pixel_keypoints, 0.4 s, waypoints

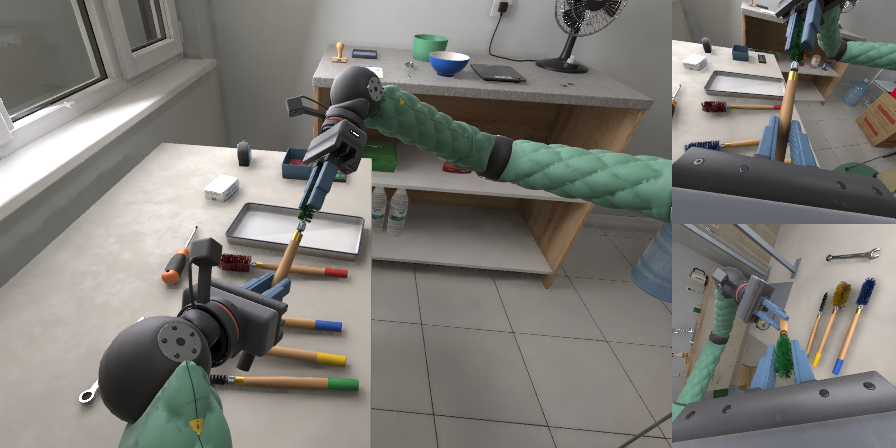R -37 -33 564, -35 89 -29, -50 9 86, 21. L -85 85 515, 34 -19 92, 92 26 -28, 17. Camera 577, 4 -81 -59

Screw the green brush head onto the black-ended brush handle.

R502372502472459504478474497 L385646500445593505432587496
